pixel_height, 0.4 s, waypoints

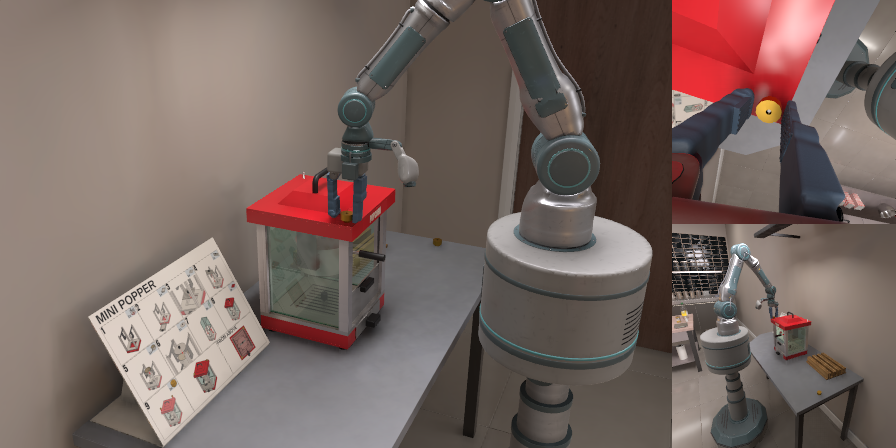R 42 595 1456, -1 100 0, 93 1 -36, 38. Base. Camera 959, 0 39 92, 100 0 0

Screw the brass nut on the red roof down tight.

R353212364501388499500 B500500500
